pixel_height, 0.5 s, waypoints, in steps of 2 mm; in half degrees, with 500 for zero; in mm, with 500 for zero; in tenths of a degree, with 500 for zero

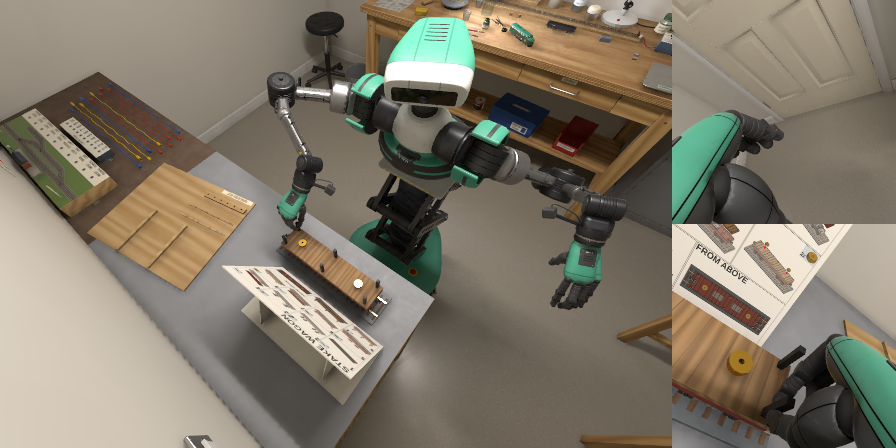R -178 877 572, -1 100 -4, -68 -3 -73, 0, tips 15 37 124, 16 56 125, 7 45 63, -10 43 56, -22 41 51. L 525 797 321, 0 100 1, 26 -1 97, 96, tips 15 12 123, 21 -106 124, 4 -106 125, -13 -107 122, -28 -104 102. Base. Camera 1826, -5 84 55, 100 5 0

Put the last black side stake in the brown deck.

R296225474500500500505t500495500i499505500m500500501r500500500l501500500 L554281514 B500500500
